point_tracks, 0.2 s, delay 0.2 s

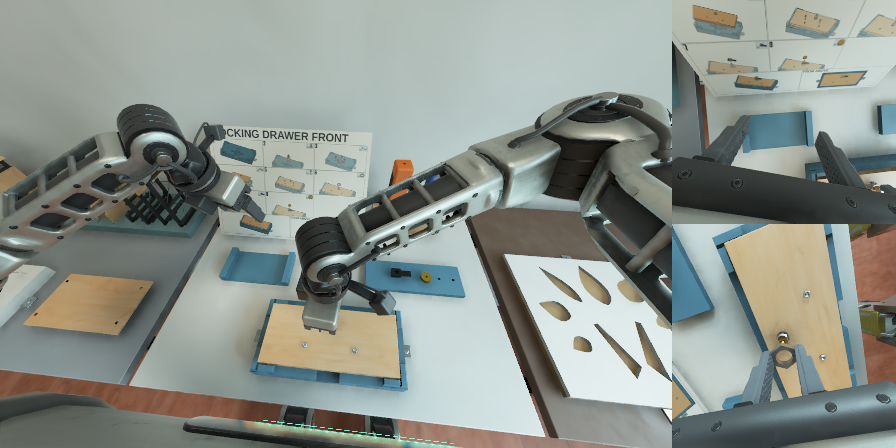R -13 166 420, 0 66 76, -19 74 -64, 27. L -198 -29 469, 13 37 92, 93 28 -24, 80. Base. Camera 533, 0 -65 -76
0: (326.0, 282.5, 0.330)
1: (330.3, 299.6, 0.435)
2: (325.2, 324.4, 0.405)
10: (201.7, 177.4, 0.359)
11: (260.6, 215.8, 0.457)
12: (221.4, 203.1, 0.482)
base: (0.000, 0.000, 0.000)

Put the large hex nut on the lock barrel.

0: (331.4, 289.3, 0.345)
1: (333.0, 310.8, 0.442)
2: (331.1, 321.2, 0.429)
10: (202.0, 177.3, 0.359)
11: (260.8, 215.8, 0.457)
12: (221.6, 203.0, 0.481)
